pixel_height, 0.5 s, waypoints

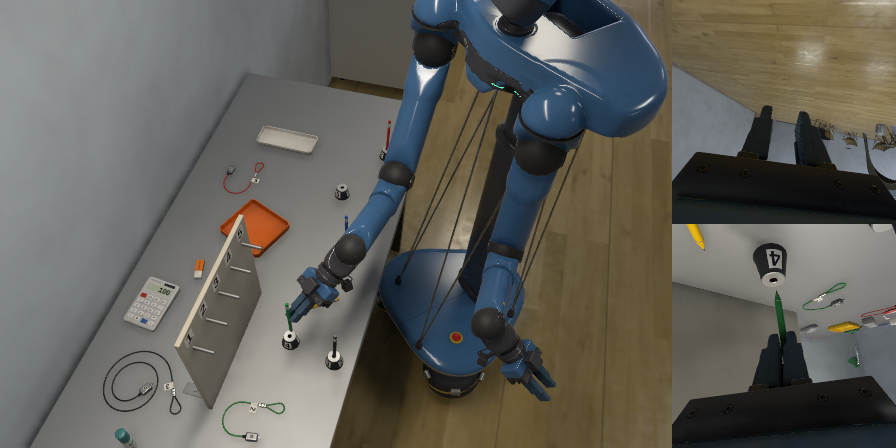R -135 1346 722, -65 59 -48, 60 0 -80, 8. L 463 1380 538, 65 61 -46, 54 6 84, 30. Base. Camera 1476, -2 80 60, 100 2 0

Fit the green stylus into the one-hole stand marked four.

R291317119500500500492 L545388096 B500500500
